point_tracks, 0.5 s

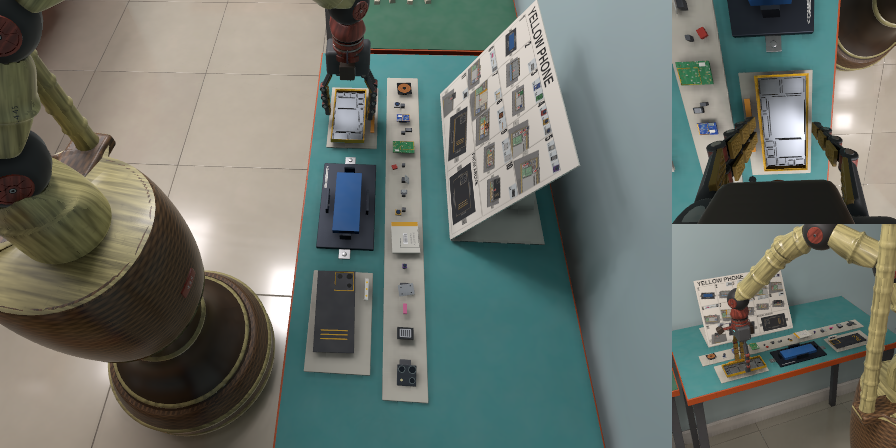R 31 -278 1078, 3 51 86, -100 -4 6, 88. Base. Camera 835, -3 -50 -86
0: (347.5, 67.4, 0.975)
1: (370.6, 108.1, 1.075)
2: (325.6, 107.0, 1.082)
base: (0.000, 0.000, 0.000)

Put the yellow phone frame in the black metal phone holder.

0: (347.5, 69.3, 0.979)
1: (367.2, 109.7, 1.080)
2: (328.7, 108.6, 1.086)
